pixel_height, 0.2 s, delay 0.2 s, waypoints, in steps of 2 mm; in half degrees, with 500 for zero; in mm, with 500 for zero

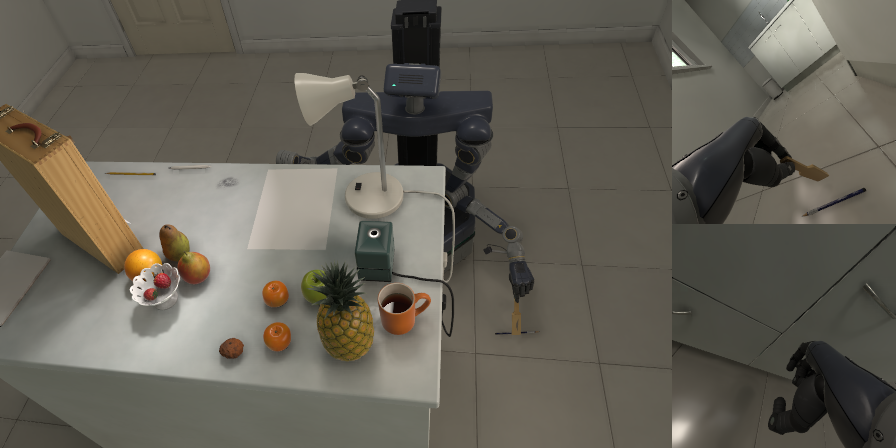R -373 1485 1300, 0 100 0, -40 0 -92, 27, tips 16 18 107, 16 76 108, 6 43 74, -10 40 66, -21 39 60. L 462 1750 1048, 1 89 -45, -3 45 89, 0, tips 16 -37 125, 16 -52 126, 6 -45 62, -10 -43 56, -22 -42 51. Camera 1955, -10 76 64, 99 13 0

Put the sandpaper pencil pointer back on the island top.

R287218236500500500500i500499500m500500500r500500500l501500499 L516297103t502487496i502512495m500500500r500500500l501501500
